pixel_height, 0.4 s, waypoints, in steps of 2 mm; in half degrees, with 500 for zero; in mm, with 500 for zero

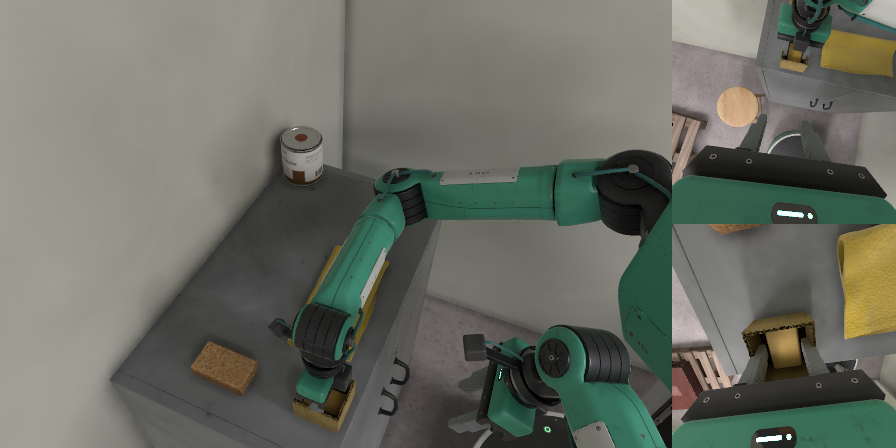R -15 861 410, 0 100 -1, 40 1 92, 50. L 182 677 310, -41 90 17, 39 0 92, 50. Camera 1794, 0 72 70, 100 -1 0

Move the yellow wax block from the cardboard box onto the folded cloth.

R324395466500500501484 L463404558
